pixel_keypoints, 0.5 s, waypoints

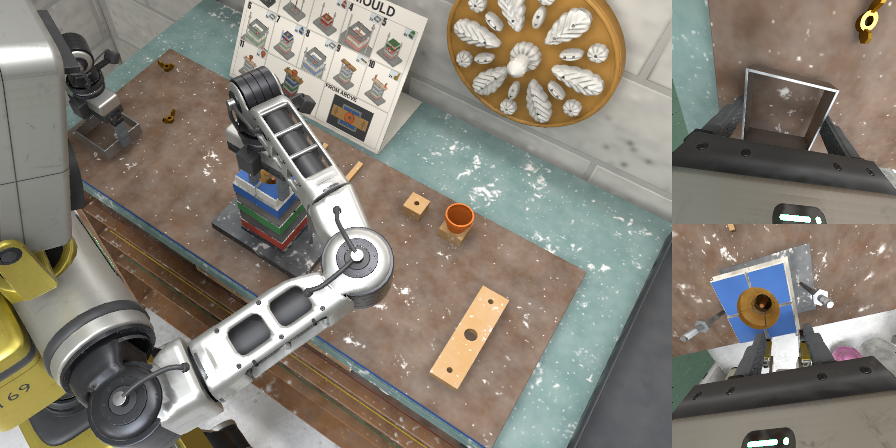R -112 -67 1021, -1 54 84, 81 49 -31, 51. L -489 -203 1314, -1 54 84, 80 51 -32, 97. Base. Camera 1893, 0 -54 -84

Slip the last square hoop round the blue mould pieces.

R480447456458491464505535456 L275269408312355415276319415 B500500500
